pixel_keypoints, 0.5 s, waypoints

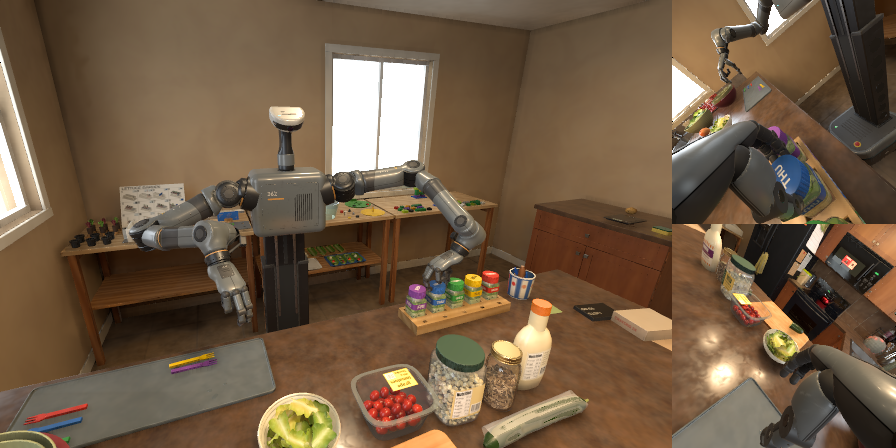R -262 233 864, 0 95 32, 62 25 -75, 70, tips 17 3 124, 27 90 125, 6 90 125, -13 40 67. L 361 217 1163, -2 95 32, 95 -7 29, 50, tips 17 -12 123, 26 -78 125, 6 -79 125, -14 -43 56. Base. Camera 701, 1 -95 -32

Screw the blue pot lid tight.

R397568500394617503409641496t500500500i500500500m500500500r500500500 L603537496606578507592587485t500507500i501492500m500492500r500502502 B500500500
